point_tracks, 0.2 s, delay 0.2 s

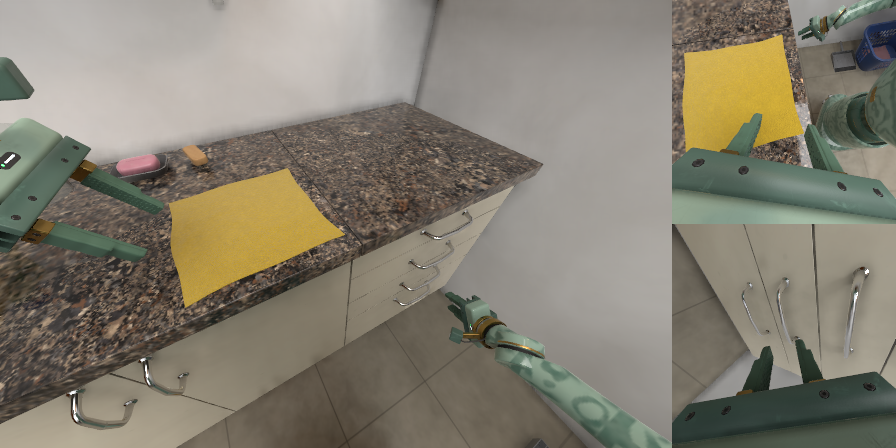R 340 229 657, -14 -16 98, -28 -94 -20, 32. L -238 4 273, 51 43 74, 16 80 -58, 60. Base. Head 0 46. Camera 742, 0 -70 -72
0: (483.2, 326.2, 0.539)
1: (452.4, 308.9, 0.662)
2: (449.2, 293.3, 0.651)
10: (-29.2, 164.0, 0.184)
11: (127.5, 255.0, 0.250)
12: (150.4, 201.4, 0.296)
base: (0.000, 0.000, 0.000)
head: (0.001, 0.800)

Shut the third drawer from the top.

done
